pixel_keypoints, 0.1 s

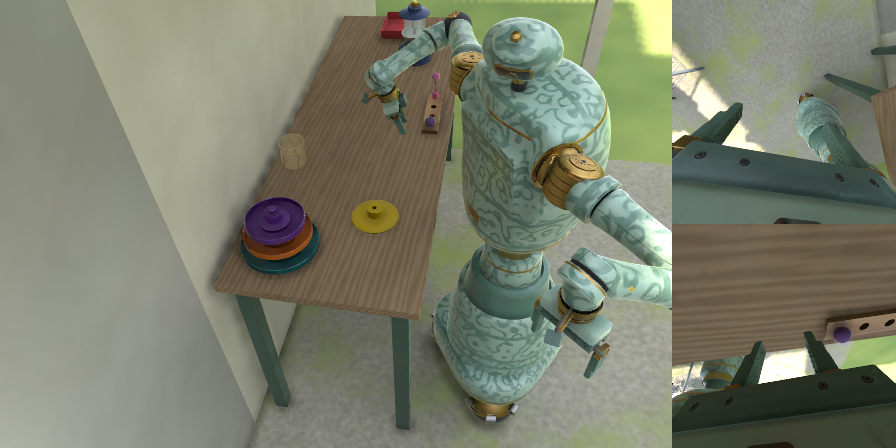R 228 -336 1901, 44 64 63, 11 -73 67, 55. L 416 227 1026, 10 70 71, -56 -55 62, 110. Base. Camera 1246, -10 -70 -71

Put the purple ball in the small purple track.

R561304518575354516576335516 L738625500 B500500500
